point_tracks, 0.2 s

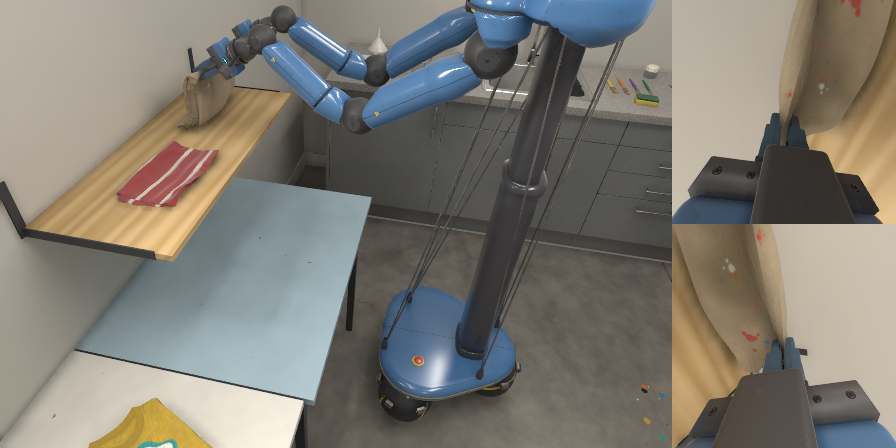R -347 -530 1472, -87 29 40, -46 -75 -47, 7. L -381 -429 1346, -85 22 48, 46 75 46, 14. Base. Camera 1851, 2 -78 -62
0: (254.1, 34.3, 1.424)
1: (225.4, 55.7, 1.478)
2: (220.4, 47.6, 1.465)
10: (231.6, 54.5, 1.288)
11: (203.7, 76.6, 1.354)
12: (196.6, 65.8, 1.338)
base: (0.000, 0.000, 0.000)

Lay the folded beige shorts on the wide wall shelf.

0: (255.5, 38.7, 1.430)
1: (226.7, 59.2, 1.484)
2: (222.8, 53.0, 1.475)
10: (233.4, 59.1, 1.295)
11: (205.3, 80.3, 1.360)
12: (199.5, 71.7, 1.348)
